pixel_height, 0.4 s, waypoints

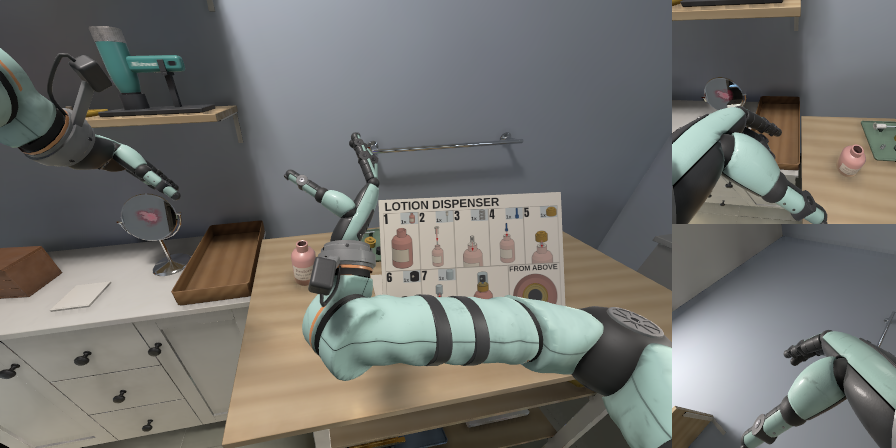R -15 83 307, -57 -58 59, 81 -28 51, 81, tips 13 -11 103, 18 89 104, 3 90 105. L -260 138 353, 59 78 22, 56 -19 -81, 61, tips 13 11 103, 13 -89 104, 5 -37 63. Base. Camera 498, -1 51 86, 100 3 0

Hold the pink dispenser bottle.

R291234294437495479500t500500500i500500500m500500500 L172188361500500500501t500500500i501500500m500500500
